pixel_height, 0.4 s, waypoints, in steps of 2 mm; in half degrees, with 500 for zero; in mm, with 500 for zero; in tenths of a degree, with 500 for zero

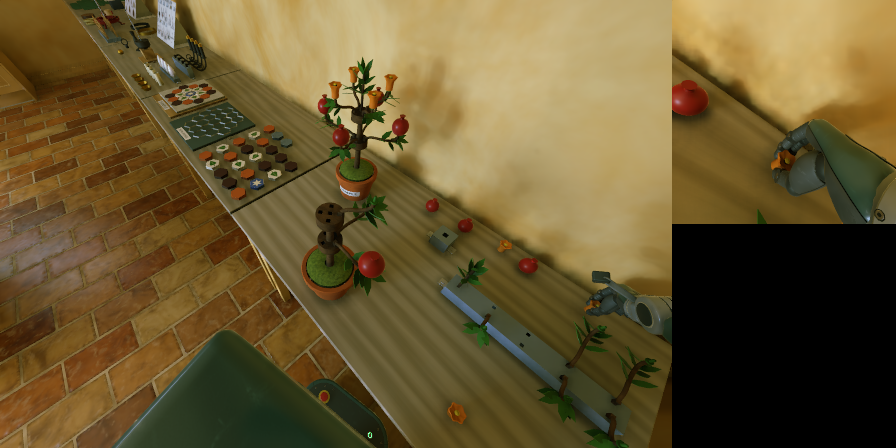R 683 653 218, 0 100 0, 76 0 65, 11, tips 15 33 124, 24 58 125, 6 59 125, -10 41 58, -21 40 53. Base. Camera 1513, 0 79 61, 100 0 0

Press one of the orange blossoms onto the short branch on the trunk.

R593304435500500500490t501510497i499494498m500495498r499503498l500501498 B500500500
